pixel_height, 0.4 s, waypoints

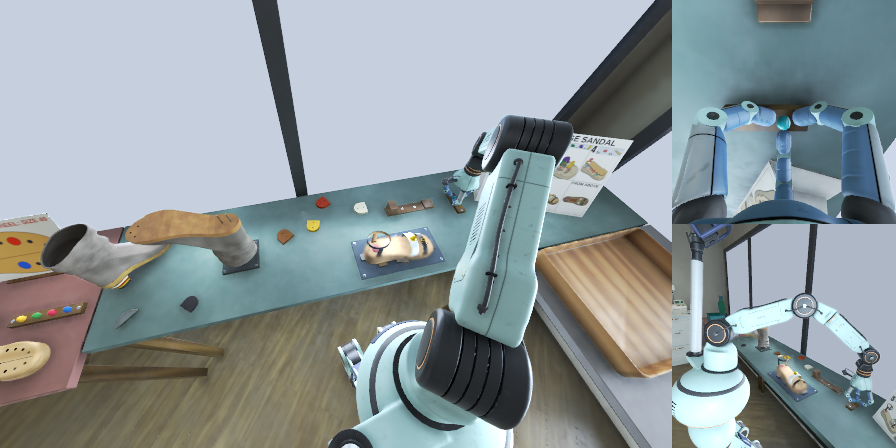R 479 706 587, 0 100 -1, 29 1 96, 22, tips 0 -19 133, 17 10 133, -16 9 133. Base. Camera 717, 0 84 55, 100 0 0

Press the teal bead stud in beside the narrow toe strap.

R453197014500500500484t500508500i493496500m507496500 B500500500
